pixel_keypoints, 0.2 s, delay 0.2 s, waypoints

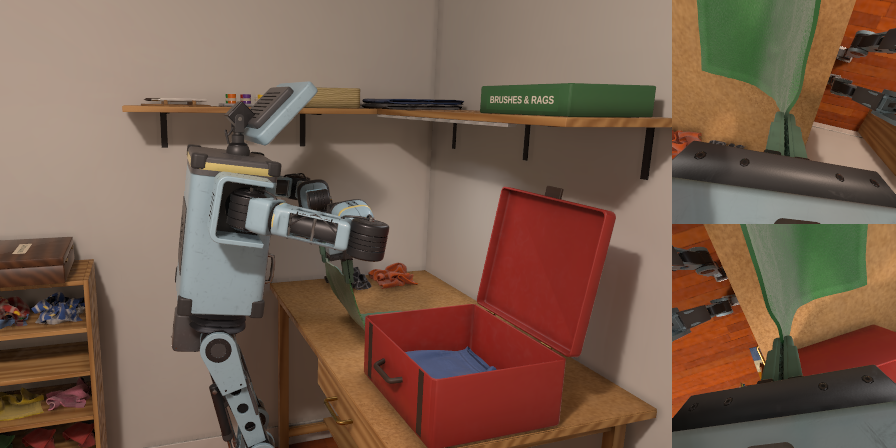R 40 168 1785, 12 96 23, 96 -18 24, 2. L -36 120 2022, 12 97 23, -95 17 -25, 3. Base. Camera 767, 2 -98 -21

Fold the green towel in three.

R507531502510587503514586502 L485506502488556503491555501 B500500500
